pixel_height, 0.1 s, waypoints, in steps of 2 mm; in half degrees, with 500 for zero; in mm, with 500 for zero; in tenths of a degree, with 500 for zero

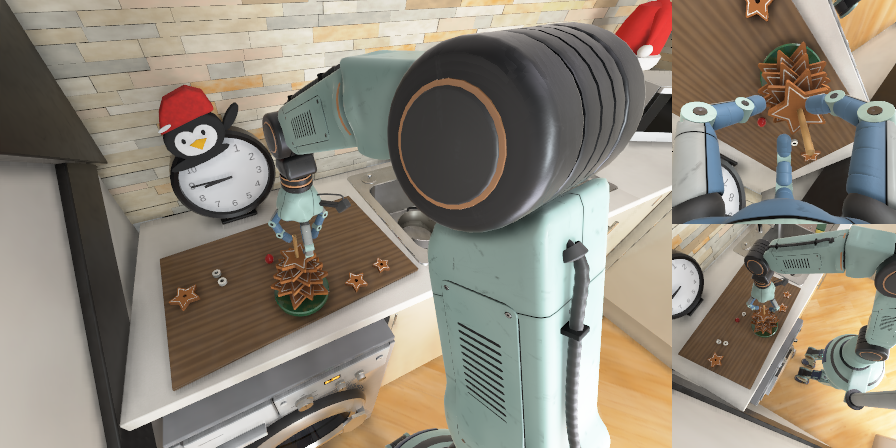R -72 448 428, 1 100 -3, -68 -2 -74, 49, tips 0 -30 142, 29 16 137, -29 17 137. Base. Camera 1539, 0 68 74, 100 0 0

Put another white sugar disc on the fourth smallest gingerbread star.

R301227565500500500491t500501490i492496495m508495495 B500500500
